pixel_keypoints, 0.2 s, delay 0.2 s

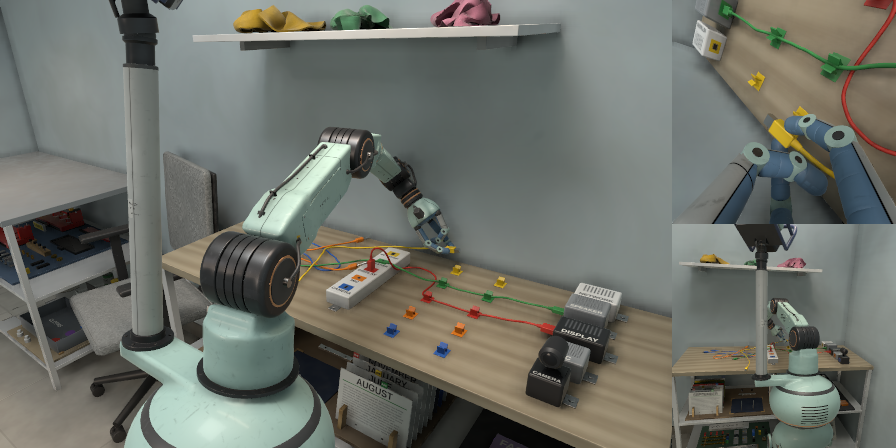R 303 62 1293, 58 80 -15, -52 50 69, 21, tips 0 29 103, 13 2 146, -13 2 146. Base. Camera 622, -3 -93 -37

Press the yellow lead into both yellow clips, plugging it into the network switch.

R603500482634552488626558480t500500500i483499492m516498492 B500500500
